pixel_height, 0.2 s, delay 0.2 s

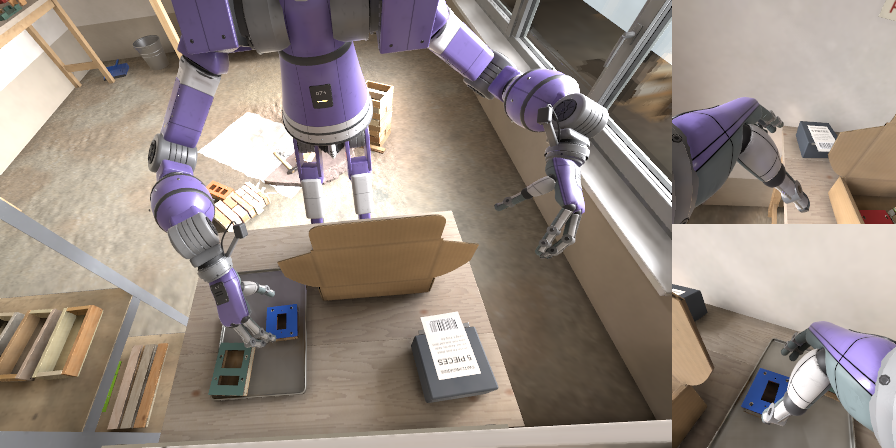R -207 608 207, 42 91 3, 8 0 -100, 82, tips 15 -2 124, 24 95 126, 6 95 125, -10 40 66. L 300 499 322, -65 71 -27, -30 9 95, 96, tips 15 12 123, 21 -106 124, 4 -106 125, -13 -107 122. Base. Camera 690, -9 81 58, 99 10 0

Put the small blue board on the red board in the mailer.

R276319042500500500499t500500500i500500500m500499500r500500500 L520226191
